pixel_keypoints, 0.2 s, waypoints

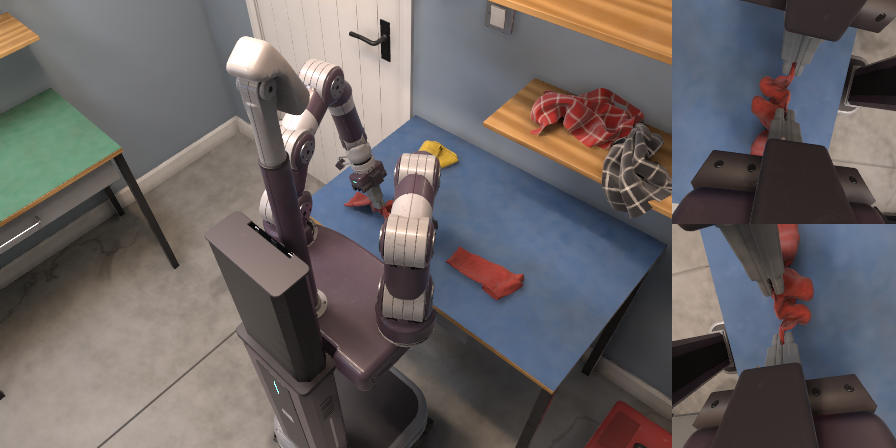R 181 -11 1609, -18 42 89, 71 -57 41, 4. L 124 -61 1641, 34 79 51, -71 58 -40, 3. Base. Camera 2066, -9 -64 -76

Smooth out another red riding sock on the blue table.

R574462497560493498564488496 L528414496537470495545460497 B500500500
